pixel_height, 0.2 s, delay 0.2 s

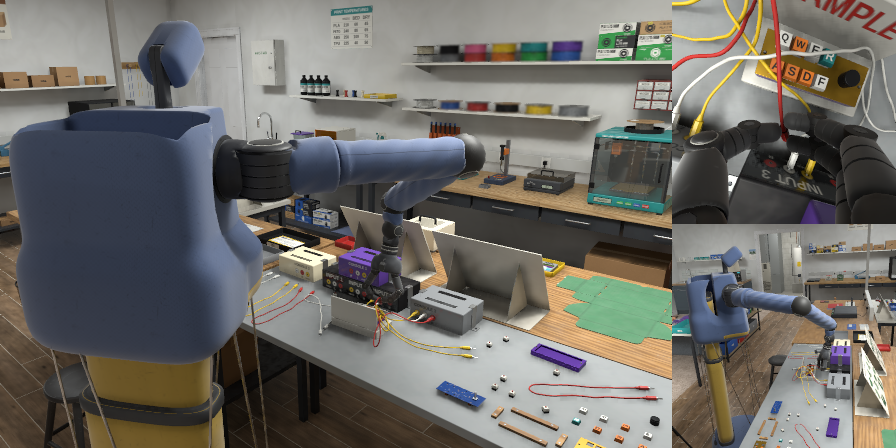R 147 826 1715, -17 97 -18, -91 -9 39, 3, tips 0 -14 158, 15 9 160, -15 14 160. Base. Camera 890, 0 30 95, 100 1 0

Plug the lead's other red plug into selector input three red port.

R381290099521493482511t500496500i500509500m500503500 B500500500
